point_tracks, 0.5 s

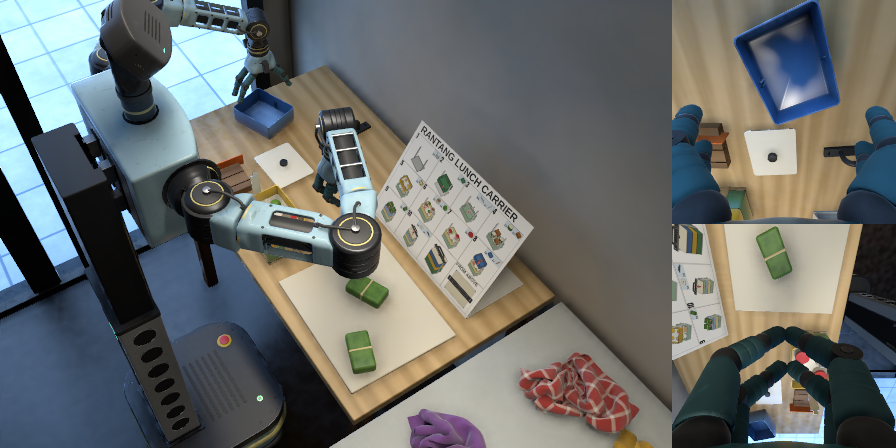R 2 -65 1605, 0 62 79, -84 43 -34, 0, tips 19 -5 130, 19 8 131, -19 10 129, -19 -4 129. L -216 -395 2058, -1 64 77, 87 -38 32, 112, tips 19 78 124, 19 -78 124, -19 -78 124, -19 78 124. Base. Camera 2312, 0 -63 -78
0: (336.1, 158.0, 1.511)
1: (339.7, 192.5, 1.608)
2: (332.4, 196.2, 1.601)
3: (0.019, -0.005, 0.130)
4: (0.019, 0.008, 0.131)
5: (-0.019, 0.010, 0.129)
6: (-0.019, -0.004, 0.129)
10: (258.0, 54.3, 1.965)
11: (281.3, 80.8, 2.079)
12: (240.7, 95.2, 2.037)
13: (0.019, 0.078, 0.124)
14: (0.019, -0.078, 0.124)
15: (-0.019, -0.078, 0.124)
16: (-0.019, 0.078, 0.124)
base: (0.000, 0.000, 0.000)

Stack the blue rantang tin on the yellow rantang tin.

0: (359.2, 158.4, 1.446)
1: (361.4, 194.7, 1.543)
2: (353.6, 198.6, 1.536)
3: (0.019, -0.003, 0.129)
4: (0.019, 0.003, 0.128)
5: (-0.019, 0.009, 0.129)
6: (-0.019, -0.002, 0.129)
10: (258.5, 64.9, 2.032)
11: (275.9, 85.4, 2.158)
12: (247.3, 108.6, 2.092)
14: (0.019, -0.078, 0.123)
15: (-0.019, -0.079, 0.124)
16: (-0.019, 0.078, 0.123)
